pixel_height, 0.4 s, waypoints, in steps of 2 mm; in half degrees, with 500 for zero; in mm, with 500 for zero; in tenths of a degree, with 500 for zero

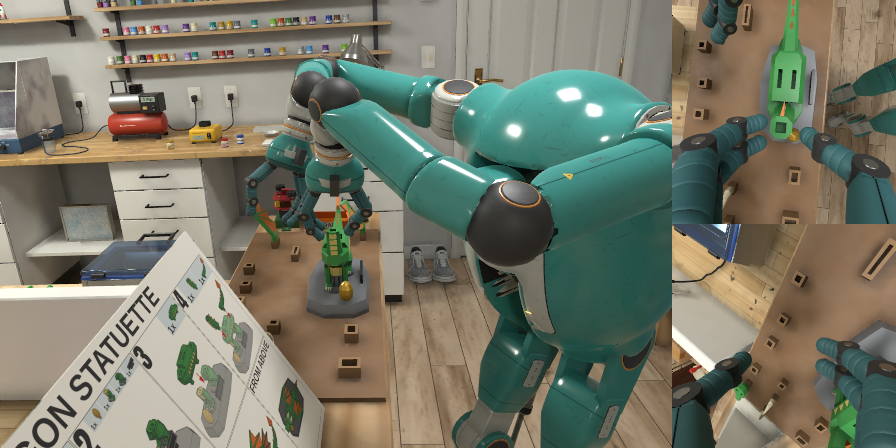R -139 335 954, -37 91 -20, 79 42 44, 62, tips 0 -41 146, 12 39 146, -12 39 147. L -20 331 848, -5 93 36, 100 6 -1, 31, tips 0 24 145, 12 -24 147, -12 -24 147. Base. Camera 1372, -2 36 93, 100 5 0

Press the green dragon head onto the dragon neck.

R247239512484519488501t500500500i500500500m500500500 L348223531485477514505t500503501i500498500m500498500 B500500500
